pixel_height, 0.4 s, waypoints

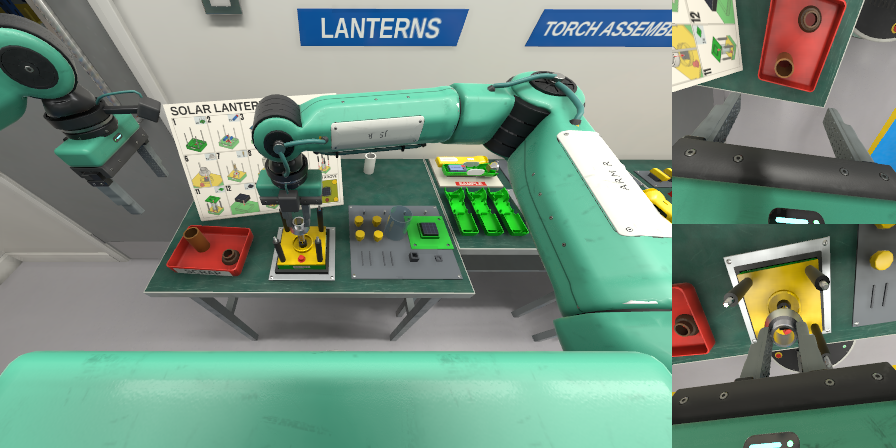R -81 378 305, 0 100 0, 100 0 1, 27. L -359 297 317, 0 100 1, 1 1 -100, 90. Base. Head 0 52. Camera 513, 0 79 61, 100 0 0

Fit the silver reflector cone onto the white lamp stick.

R299227109500500500474 L147188216 B500500500
